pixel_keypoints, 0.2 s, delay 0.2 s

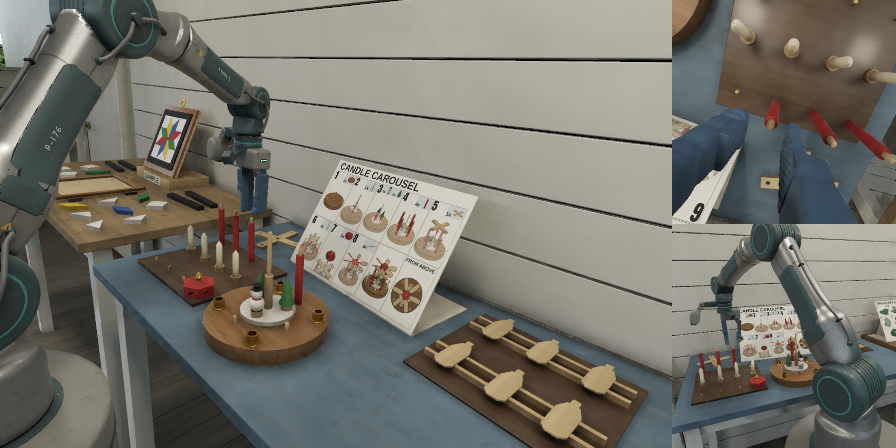R -217 -43 1011, -7 95 31, -71 -27 65, 34. Base. Camera 442, 7 -95 -31

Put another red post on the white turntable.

R413420508 B500500500
